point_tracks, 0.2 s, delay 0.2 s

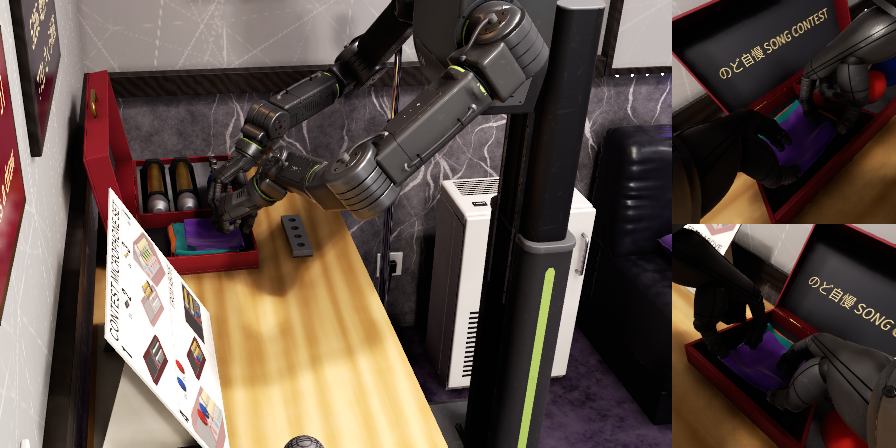R -215 -27 1836, 5 98 20, -91 12 -39, 26, tips 13 20 104, 20 59 105, 5 58 105, -8 34 54, -18 33 50. L -197 8 1773, -6 70 71, 100 6 3, 26, tips 13 -20 104, 20 -59 105, 5 -59 105, -8 -34 55, -18 -33 50. Base. Camera 911, 3 -88 -47
0: (225.7, 151.3, 1.812)
1: (240.6, 208.5, 1.845)
2: (219.0, 211.1, 1.827)
3: (0.013, 0.020, 0.104)
4: (0.020, 0.059, 0.105)
5: (0.005, 0.058, 0.105)
6: (-0.008, 0.034, 0.054)
7: (-0.018, 0.033, 0.050)
10: (234.2, 182.3, 1.687)
11: (246.9, 227.6, 1.773)
12: (223.3, 226.2, 1.772)
13: (0.013, -0.020, 0.104)
14: (0.020, -0.059, 0.105)
15: (0.005, -0.059, 0.105)
16: (-0.008, -0.034, 0.055)
17: (-0.018, -0.033, 0.050)
base: (0.000, 0.000, 0.000)

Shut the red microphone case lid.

0: (212.1, 130.9, 1.785)
1: (229.3, 188.9, 1.821)
2: (203.7, 191.9, 1.800)
3: (0.013, 0.016, 0.104)
4: (0.020, 0.062, 0.105)
5: (0.005, 0.062, 0.105)
6: (-0.008, 0.033, 0.056)
7: (-0.017, 0.033, 0.049)
10: (220.1, 161.5, 1.657)
11: (235.5, 209.3, 1.742)
12: (208.0, 207.7, 1.741)
13: (0.012, -0.017, 0.104)
14: (0.020, -0.062, 0.105)
15: (0.005, -0.062, 0.105)
17: (-0.017, -0.033, 0.050)
